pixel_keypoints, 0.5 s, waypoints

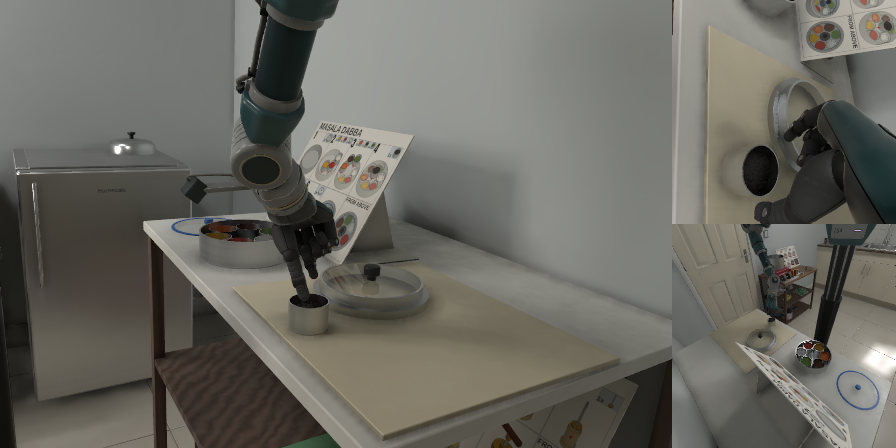R -40 79 757, 25 95 19, 11 -22 97, 48, tips 15 3 124, 15 89 125, 6 44 74, -10 41 66, -21 39 59. Base. Camera 340, 6 -97 -24

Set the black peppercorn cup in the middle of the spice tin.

R448491508467621516474599501t500508500i500491500m500500500r500499500l500500500 B500500500
